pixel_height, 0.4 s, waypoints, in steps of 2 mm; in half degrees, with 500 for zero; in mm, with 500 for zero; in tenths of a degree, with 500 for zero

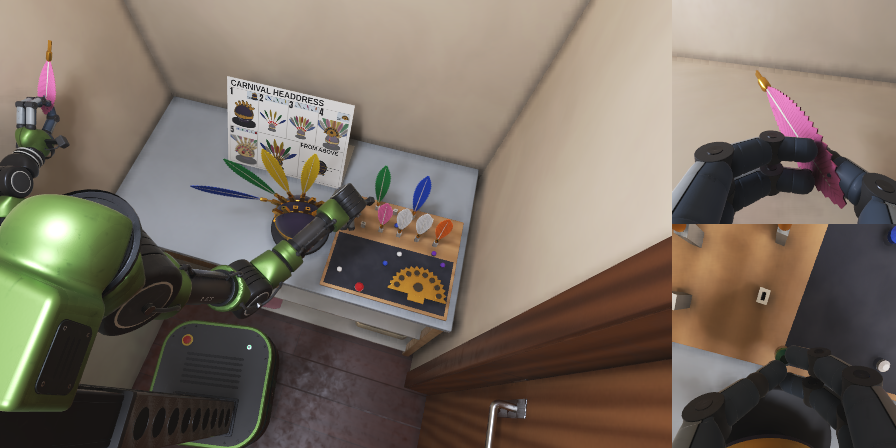R 34 1146 535, 5 99 -10, 14 -11 -98, 0, tips 0 -7 144, 12 10 148, -12 3 144. L -715 749 689, 5 -38 92, 3 93 38, 0, tips 0 22 146, 12 13 123, -12 14 121. Base. Camera 2022, 0 91 42, 100 0 0

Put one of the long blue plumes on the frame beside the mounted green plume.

R349255428500462504500t500508496i500491496m500499500 L038094637500500500501t500487496i500502499m500503499 B500500500
